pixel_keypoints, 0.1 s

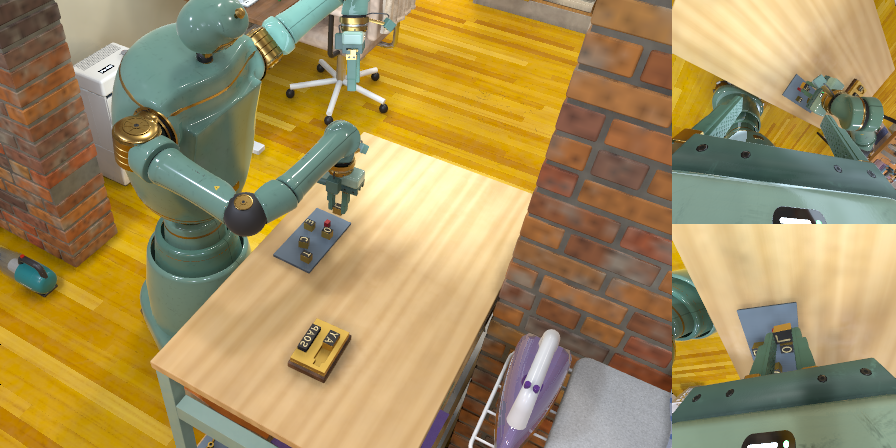R 5 -44 1636, -4 71 70, 90 32 -28, 23. L 43 -347 1613, 0 93 37, -10 37 -92, 110. Base. Camera 1185, 4 -72 -70

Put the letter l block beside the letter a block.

R502427481496481480504485484 L517210500 B500500500
